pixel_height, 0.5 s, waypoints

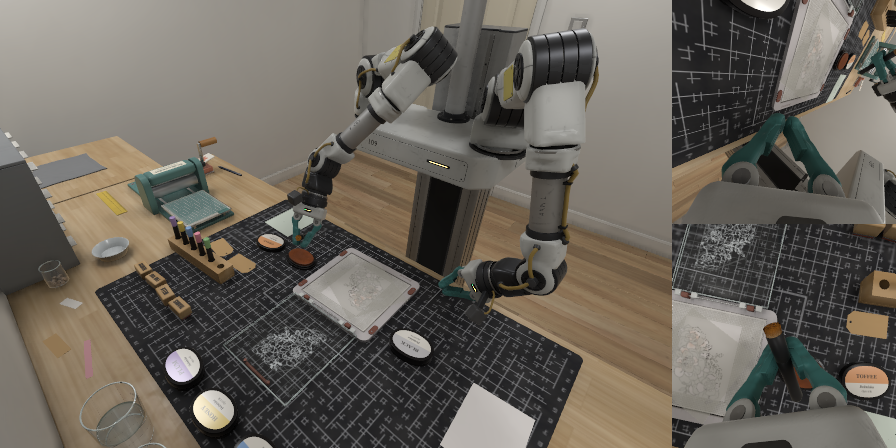R -83 513 678, -29 82 -50, -94 -16 29, 2. L 234 526 538, -56 67 49, -50 -75 45, 0. Camera 618, 0 56 83, 100 0 0

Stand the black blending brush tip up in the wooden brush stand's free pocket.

R247228119437523520499 L446286093
